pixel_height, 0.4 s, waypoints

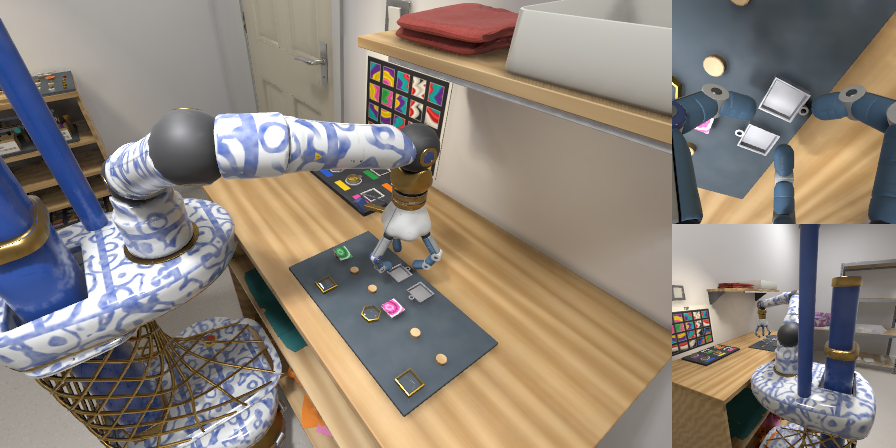R 119 508 509, 0 100 0, 84 0 54, 48, tips 0 -32 133, 28 16 133, -28 16 133. Base. Camera 556, -1 63 78, 100 2 0

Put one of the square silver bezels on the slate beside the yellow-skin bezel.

R397273014500499499500i500500500m500500500 B500500500
